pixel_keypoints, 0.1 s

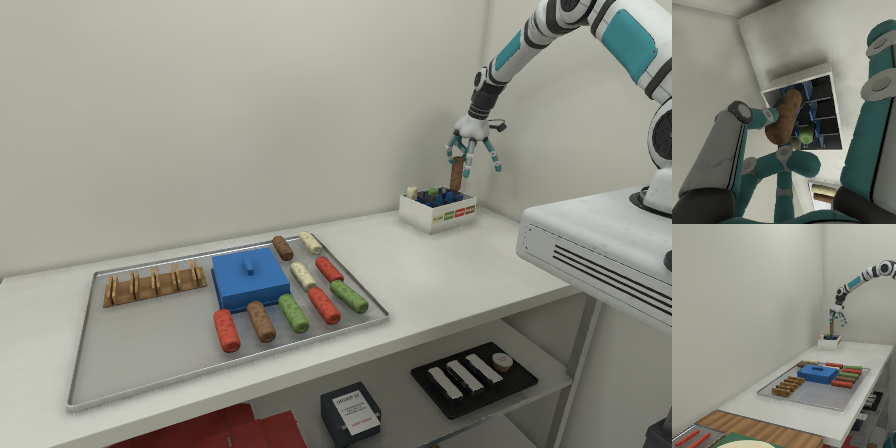R 394 -204 1289, -15 78 61, -68 36 -63, 95, tips 0 -25 147, 111 -36 130, 69 95 129, -13 20 147, 20 6 93. Base. Camera 1375, 0 -92 -39

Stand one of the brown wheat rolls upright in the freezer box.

R635365509629409505613422513t500505498i500500500m500500500r503493497l500500500 B500500500
